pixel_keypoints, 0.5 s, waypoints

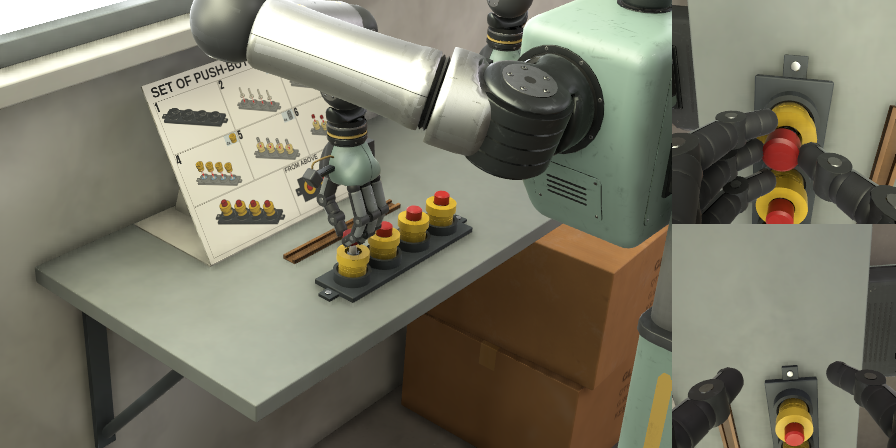R 272 -168 1920, -4 87 49, 74 36 -57, 55, tips 0 -37 145, 23 103 129, 0 36 147, -23 100 131. L 21 9 1702, 3 90 43, -74 -27 62, 20, tips 0 18 144, 23 -13 145, 0 -20 147, -23 -11 145. Base. Camera 942, 3 -87 -49

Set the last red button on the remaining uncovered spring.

R664254500638342500675363499t500499500i500500500m500500500r500503497 L514395504510500501522506507t500493497i500500500m500512496r500501500 B500500500
